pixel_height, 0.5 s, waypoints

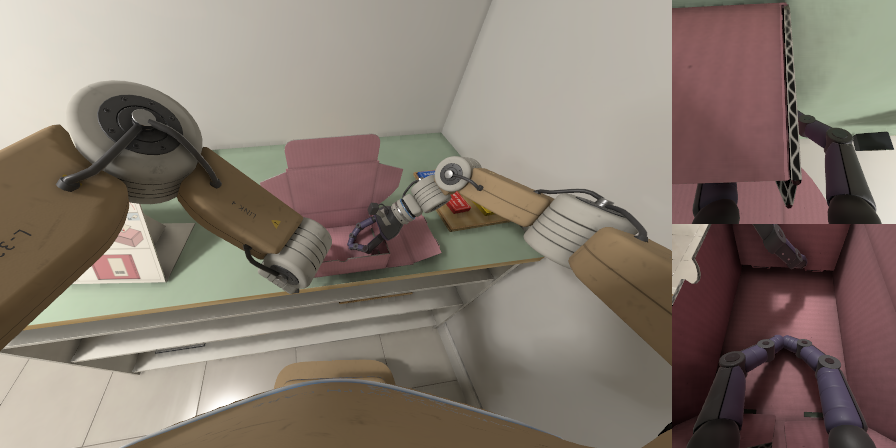R 44 512 346, -72 68 -12, -17 -1 99, 0, tips 0 -7 144, 0 4 145. L -106 495 337, -11 72 69, -99 0 -15, 27, tips 0 13 147, 0 -31 147. Base. Head -2 51. Camera 529, 0 78 63, 100 0 0

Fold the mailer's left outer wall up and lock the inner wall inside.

R352246005499500500500t500515493i500477487 L295242033500500500476t500482491i500528491
